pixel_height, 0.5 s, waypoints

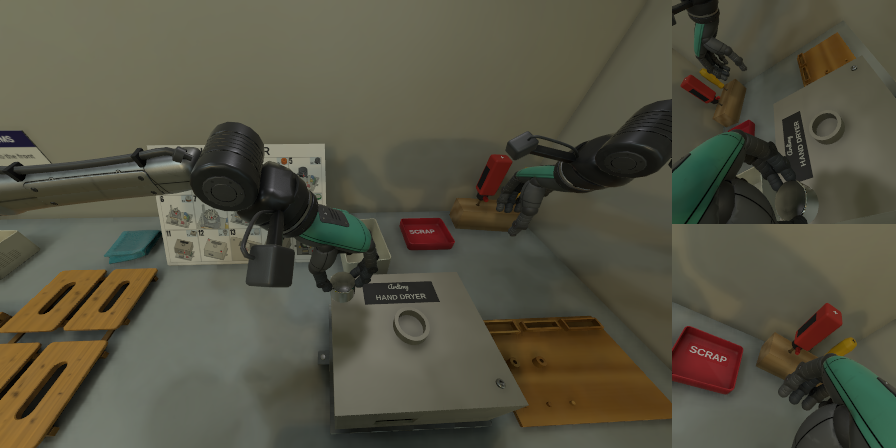R 346 284 344, 0 100 1, 28 0 96, 58, tips 14 10 125, 21 83 126, 4 84 126, -12 84 121, -27 86 109. L 12 288 198, -1 100 0, -95 -1 -31, 32, tips 16 -22 124, 24 -69 125, 6 -69 125, -10 -43 56, -22 -42 51. Base. Camera 479, 0 66 75, 100 0 0

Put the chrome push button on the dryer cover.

R508216195500500500499t500500499i500500500m500500500r500501500l500500500 L415306183500500499485t502479495i499511497m500509496r500500500l501500500 B500500500
